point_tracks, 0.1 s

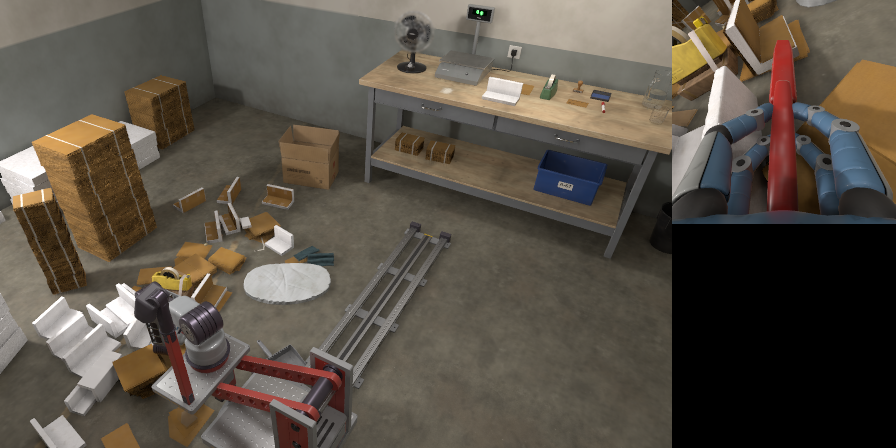R -805 578 2708, 14 -8 99, 85 51 -8, 15, tips 19 -16 146, 18 15 146, -18 4 145, -18 -5 146. Base. Camera 2169, 0 -79 -61
0: (174.6, 337.7, 2.590)
1: (182.2, 329.1, 2.710)
2: (187.6, 332.5, 2.707)
3: (0.019, -0.016, 0.146)
4: (0.018, 0.015, 0.146)
5: (-0.018, 0.004, 0.145)
6: (-0.018, -0.005, 0.146)
base: (0.000, 0.000, 0.000)

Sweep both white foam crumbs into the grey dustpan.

0: (173.9, 337.8, 2.588)
1: (184.0, 330.0, 2.707)
2: (186.9, 332.2, 2.704)
3: (0.019, 0.013, 0.131)
4: (0.017, -0.027, 0.117)
5: (-0.018, -0.033, 0.115)
6: (-0.018, 0.032, 0.116)
